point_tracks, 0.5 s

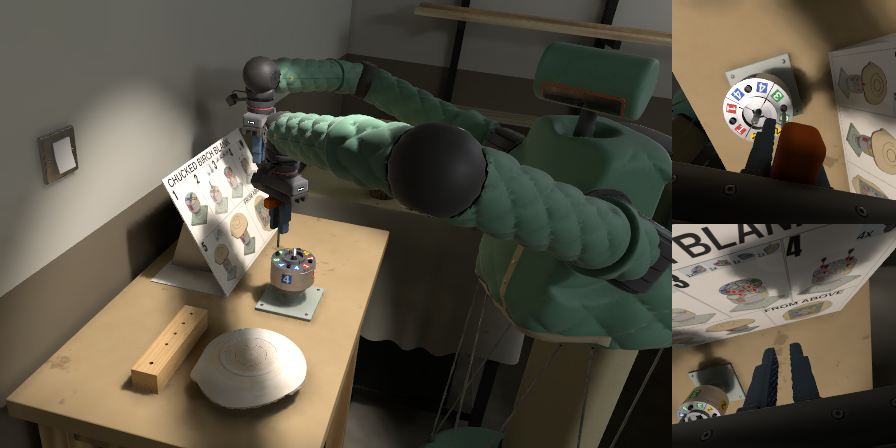R -199 -172 1406, -9 89 45, 24 -42 87, 14. L -123 3 1193, -10 89 45, -74 -37 56, 19. Camera 739, 10 -89 -45
0: (259.0, 110.3, 1.352)
1: (255.1, 158.2, 1.391)
2: (259.9, 154.0, 1.421)
10: (281.3, 173.1, 1.139)
11: (272.3, 221.1, 1.204)
12: (284.5, 227.7, 1.182)

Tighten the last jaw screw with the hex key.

0: (258.9, 110.2, 1.352)
1: (255.0, 158.2, 1.391)
2: (259.8, 154.0, 1.421)
10: (281.4, 176.1, 1.142)
11: (274.9, 225.4, 1.201)
12: (281.5, 228.7, 1.190)
